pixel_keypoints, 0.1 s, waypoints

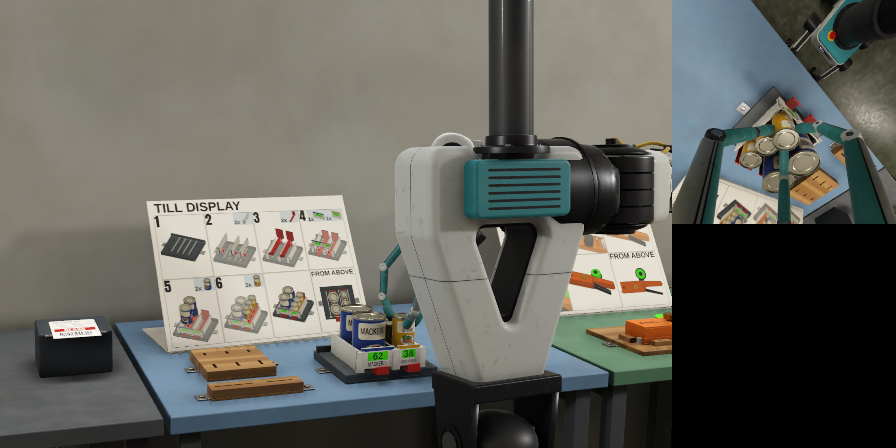R 119 163 1615, -27 96 11, -77 -15 -62, 35, tips 0 -22 199, 21 13 199, -21 13 199. Base. Camera 1298, 2 -99 -14

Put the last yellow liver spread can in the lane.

R587549501576649498559646504t500513496i481490493m519491494 B500500500
